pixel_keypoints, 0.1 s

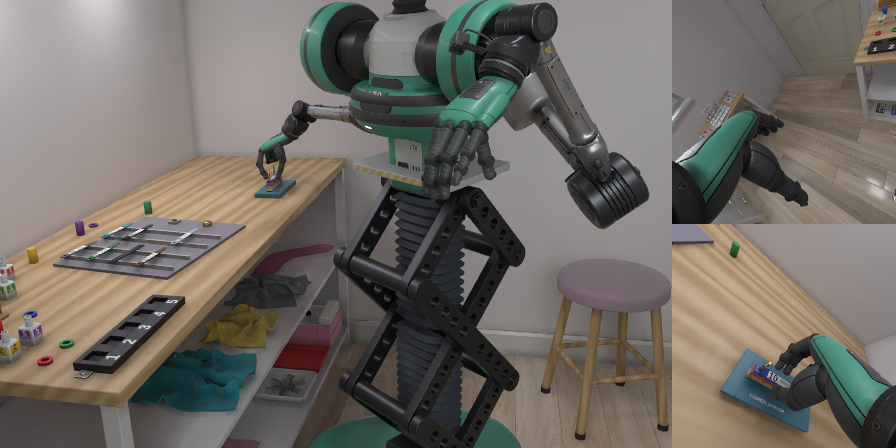R -195 -151 2157, 0 95 33, -97 -8 24, 21, tips 14 29 124, 24 64 125, 7 65 126, -10 41 59, -22 40 54. L 167 -59 945, 4 95 31, 79 -22 58, 96, tips 15 12 123, 21 -106 124, 4 -106 125, -13 -107 122, -28 -104 102. Base. Camera 576, -4 -95 -31

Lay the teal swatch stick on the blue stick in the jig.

R432354494442414494426412495t500501500i500501500m500500500r500499504l500500502 L624297500 B500500500
